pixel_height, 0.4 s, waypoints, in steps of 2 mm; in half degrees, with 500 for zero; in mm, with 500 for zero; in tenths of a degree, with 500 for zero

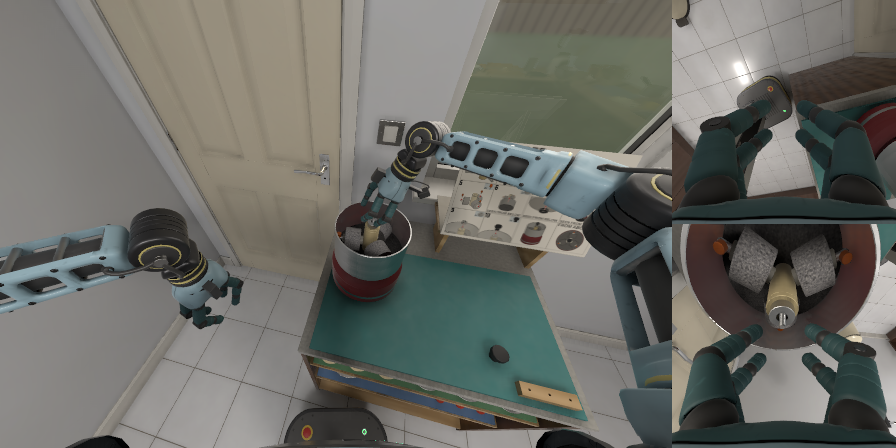R 92 408 425, -39 92 4, -8 1 -100, 43, tips 18 -30 131, 19 29 131, -19 29 131, -19 -29 131. L -244 464 198, 0 100 0, 50 0 87, 26, tips 18 21 131, 19 -21 131, -19 -21 131, -19 21 131. Base. Camera 1544, 0 73 68, 100 0 0

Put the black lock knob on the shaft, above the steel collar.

R420225584503486486501t500500500i500501500m500501500r500500500 L220304540500500500501i500500500m500499500r500501500 B500500500
